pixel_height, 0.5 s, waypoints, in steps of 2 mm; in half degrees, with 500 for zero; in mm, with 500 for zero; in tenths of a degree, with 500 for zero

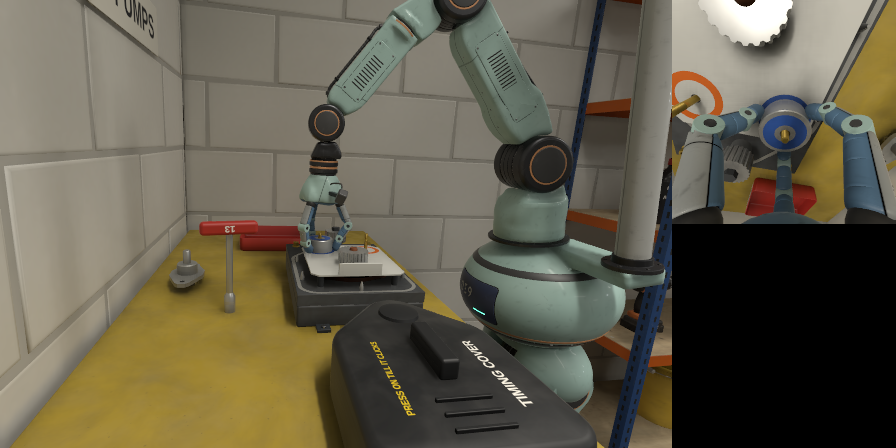R -25 210 793, -1 100 0, -100 -1 6, 53, tips 0 -34 147, 31 18 147, -29 17 147. Base. Camera 1161, 1 21 98, 100 -5 0

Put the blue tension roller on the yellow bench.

R319242475500500500480t500537480i456475468m543475469 B500500500
